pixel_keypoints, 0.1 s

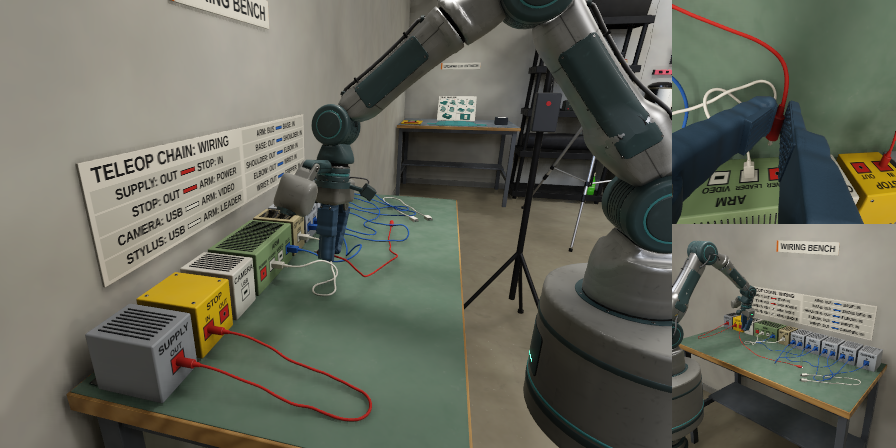R -17 59 791, -7 98 19, -44 14 -89, 9. Base. Camera 1239, 0 -94 -34

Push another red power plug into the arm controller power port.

R467472507467557504463561513
